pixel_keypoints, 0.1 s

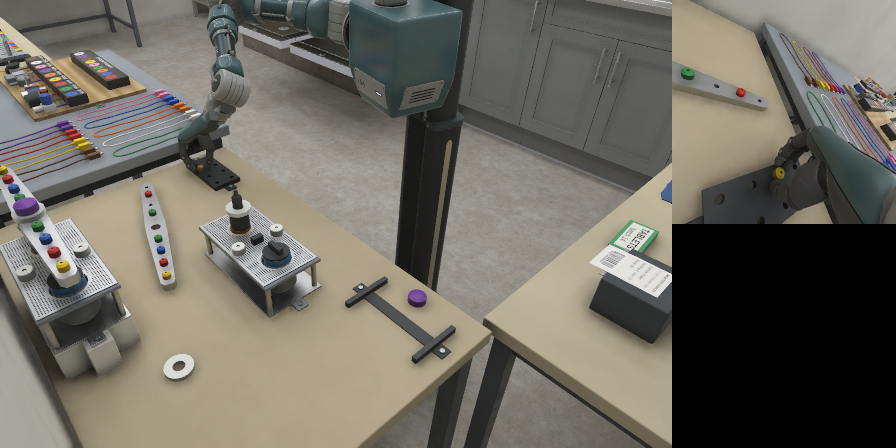R -340 -148 1247, 2 79 61, -100 -4 8, 18, tips 15 30 125, 24 63 125, 6 63 125, -10 40 66, -21 39 59. Base. Camera 1458, -1 -80 -60

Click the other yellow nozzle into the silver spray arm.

R355345500370411501358410500t500505500i500497500m500495500l500500500 B500500500
